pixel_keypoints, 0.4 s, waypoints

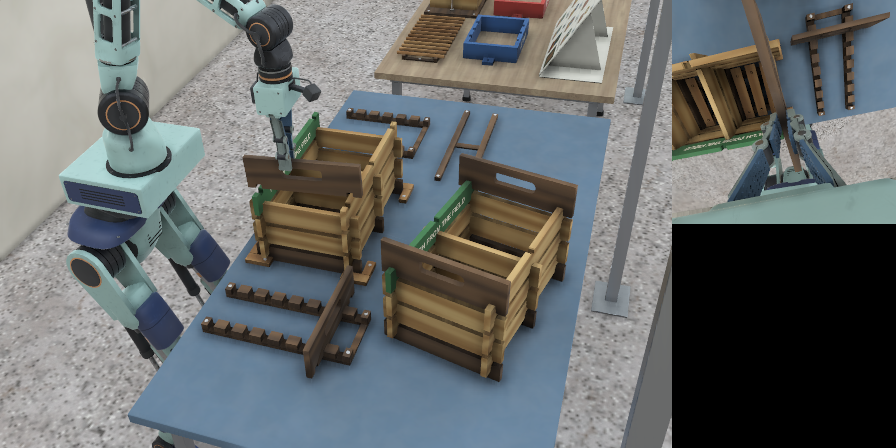R -100 -133 1581, 7 80 60, -29 59 -75, 11. Base. Camera 1944, -7 -79 -61

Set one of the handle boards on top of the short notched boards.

R442332511452404508448412514
